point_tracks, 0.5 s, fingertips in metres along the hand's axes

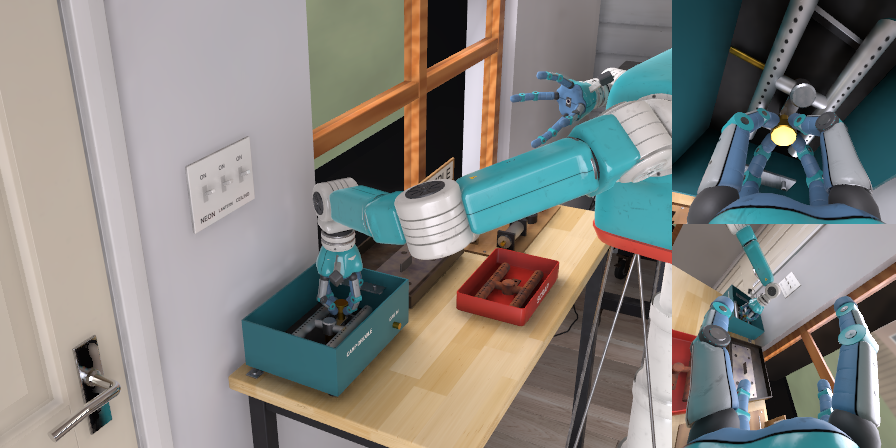R 403 -226 1567, -88 29 -38, -47 -44 76, 126, tips 0 -73 123, 72 0 123, 0 72 123, -72 0 123. L 9 151 1458, 3 90 43, -74 31 -59, 20, tips 0 16 122, 16 0 121, 0 -18 122, -18 0 122. Base. Camera 824, -4 -90 -42
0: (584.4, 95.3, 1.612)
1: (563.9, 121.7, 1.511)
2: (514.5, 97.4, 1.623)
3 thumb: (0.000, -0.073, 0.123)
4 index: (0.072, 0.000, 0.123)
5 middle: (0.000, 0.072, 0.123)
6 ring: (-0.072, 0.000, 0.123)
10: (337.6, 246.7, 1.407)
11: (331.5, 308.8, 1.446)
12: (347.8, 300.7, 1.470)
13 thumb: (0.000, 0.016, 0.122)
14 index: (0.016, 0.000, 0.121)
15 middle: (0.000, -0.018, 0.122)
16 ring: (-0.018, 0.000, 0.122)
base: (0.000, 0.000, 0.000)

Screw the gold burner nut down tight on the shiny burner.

0: (584.7, 95.2, 1.612)
1: (564.1, 121.7, 1.511)
2: (514.8, 97.3, 1.623)
10: (337.6, 245.5, 1.408)
11: (333.8, 302.2, 1.464)
12: (346.4, 305.0, 1.453)
13 thumb: (0.000, -0.018, 0.093)
14 index: (-0.026, 0.000, 0.079)
15 middle: (0.000, 0.026, 0.077)
16 ring: (0.026, 0.000, 0.076)
